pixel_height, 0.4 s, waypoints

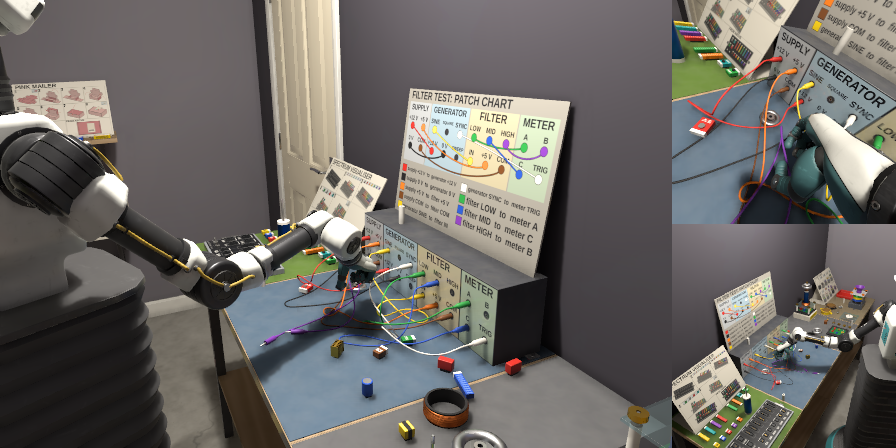R 11 570 1194, -22 96 19, 62 -2 78, 11, tips 17 29 107, 17 65 108, 7 44 74, -10 41 65, -22 39 59. Base. Camera 637, -1 32 95, 100 3 0

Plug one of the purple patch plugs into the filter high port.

R332286104505465496501t500500501i501500500m500500500r500500500l500500500 B500500500
